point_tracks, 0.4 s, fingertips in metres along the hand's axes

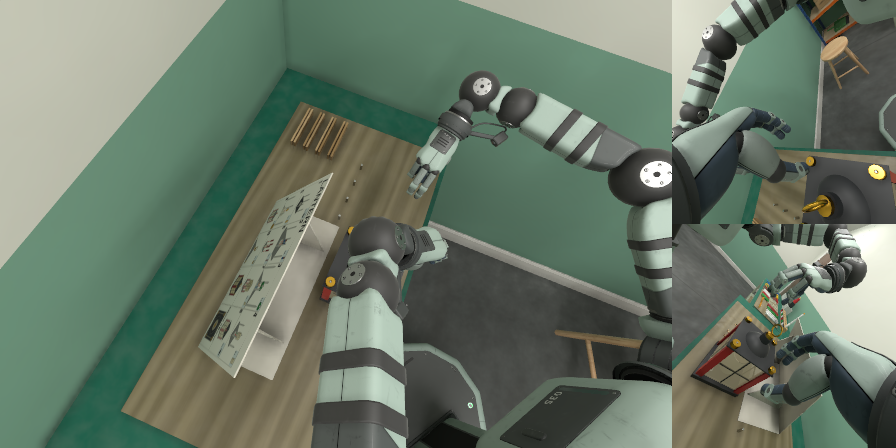R 172 -79 688, -27 58 77, -54 57 -62, 40, tips 12 13 104, 20 65 105, 5 65 105, -8 34 55. L 142 67 591, -2 35 94, -93 33 -14, 47, tips 13 -9 104, 20 -69 106, 6 -69 105, -9 -34 55. Base. Camera 880, 8 -38 -92
0: (450.3, 139.4, 0.596)
1: (424.6, 177.6, 0.707)
2: (413.2, 192.0, 0.670)
3 thumb: (0.012, 0.013, 0.104)
4 index: (0.020, 0.065, 0.105)
5 middle: (0.005, 0.065, 0.105)
6 ring: (-0.008, 0.034, 0.055)
10: (436.1, 240.4, 0.479)
11: (398.3, 267.8, 0.586)
12: (432.6, 254.8, 0.596)
13 thumb: (0.013, -0.009, 0.104)
14 index: (0.020, -0.069, 0.106)
15 middle: (0.006, -0.069, 0.105)
16 ring: (-0.009, -0.034, 0.055)
base: (0.000, 0.000, 0.000)

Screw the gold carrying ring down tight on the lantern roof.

0: (450.1, 139.5, 0.596)
1: (424.4, 177.7, 0.707)
2: (413.1, 192.0, 0.670)
6 ring: (-0.009, 0.034, 0.055)
10: (437.8, 240.5, 0.478)
11: (399.8, 268.0, 0.585)
12: (434.1, 255.0, 0.595)
13 thumb: (0.013, -0.010, 0.104)
